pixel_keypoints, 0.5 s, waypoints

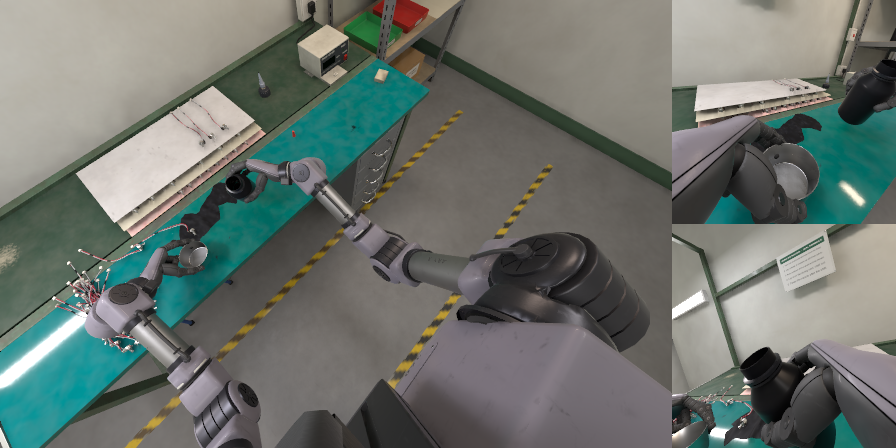R -282 -102 688, -74 61 28, -65 -75 -7, 58, tips 15 9 124, 24 81 126, 5 83 125, -14 83 122, -36 83 110. L -410 95 687, 53 -3 84, 53 79 -31, 69, tips 15 -8 124, 25 -95 127, 5 -89 125, -12 -43 56, -28 -40 50. Base. Camera 740, 0 -36 -93

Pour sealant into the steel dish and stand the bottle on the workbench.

R392413450383469487362449462t501524497i499489498m500492499r500497499l500500500 L329525523379535523371505516t501478498i500505501m500515498r500500500l500500500 B500500500
